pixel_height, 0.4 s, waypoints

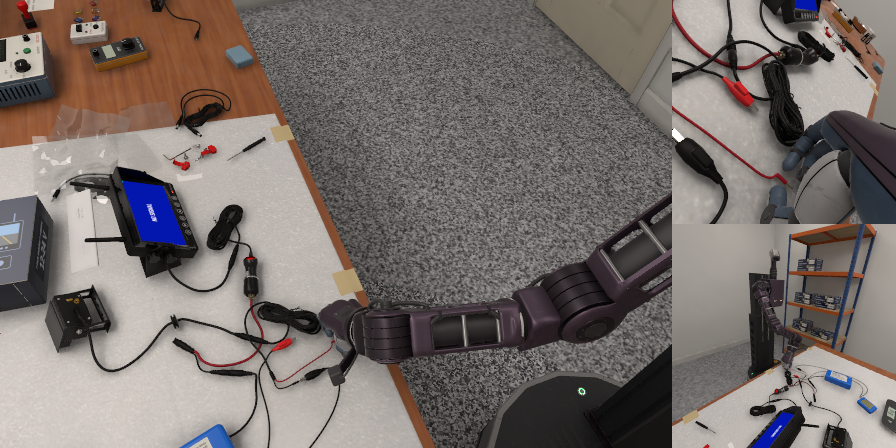R 17 827 392, 0 100 0, -57 0 82, 7, tips 14 25 91, 15 54 91, 5 37 62, -8 34 56, -18 33 51. Camera 824, 2 79 61, 100 -2 0

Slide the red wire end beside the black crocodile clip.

R334341000500500500493t500505500i501493501m500500499r500500500l500500500
